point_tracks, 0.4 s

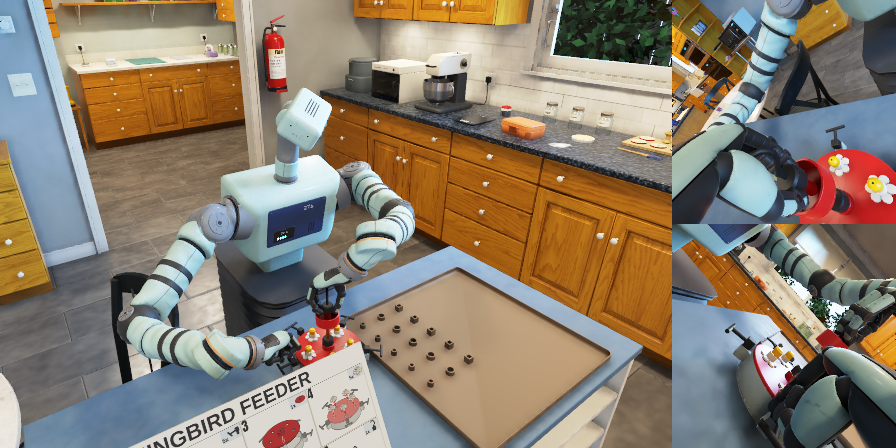R -100 293 1000, 33 68 65, 69 -65 32, 0, tips 18 37 68, 15 40 104, 5 37 63. L -18 181 984, 0 89 45, 100 4 -8, 18, tips 13 -24 104, 20 -55 106, 6 -53 105. Base. Camera 752, -1 -89 -45
0: (265.2, 328.1, 0.922)
1: (285.8, 361.1, 0.996)
2: (292.5, 354.3, 1.003)
3: (0.018, 0.037, 0.068)
4: (0.015, 0.040, 0.104)
5: (0.005, 0.037, 0.063)
10: (325.9, 259.6, 0.930)
11: (335.1, 308.1, 0.983)
12: (317.7, 307.2, 0.985)
13: (0.013, -0.024, 0.104)
14: (0.020, -0.055, 0.106)
15: (0.006, -0.053, 0.105)
base: (0.000, 0.000, 0.000)

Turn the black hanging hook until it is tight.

0: (265.2, 328.3, 0.922)
1: (285.8, 361.3, 0.996)
2: (292.5, 354.4, 1.003)
3: (0.018, 0.037, 0.067)
4: (0.014, 0.041, 0.105)
10: (325.7, 259.7, 0.930)
11: (337.3, 308.3, 0.982)
12: (315.9, 307.3, 0.986)
13: (0.013, -0.019, 0.104)
14: (0.020, -0.060, 0.106)
15: (0.006, -0.057, 0.105)
